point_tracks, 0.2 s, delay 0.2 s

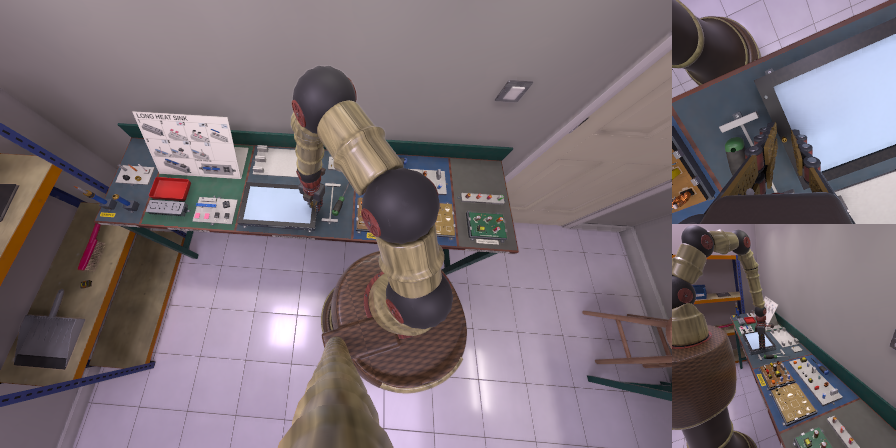R -93 -79 1114, -1 36 93, -91 -39 14, 22. Base. Camera 1054, 0 -36 -93
0: (311.7, 191.9, 1.002)
1: (318.1, 206.7, 1.111)
2: (309.4, 203.1, 1.117)
base: (0.000, 0.000, 0.000)

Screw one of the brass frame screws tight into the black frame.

0: (312.5, 192.2, 1.003)
1: (319.3, 204.3, 1.117)
2: (309.9, 206.1, 1.113)
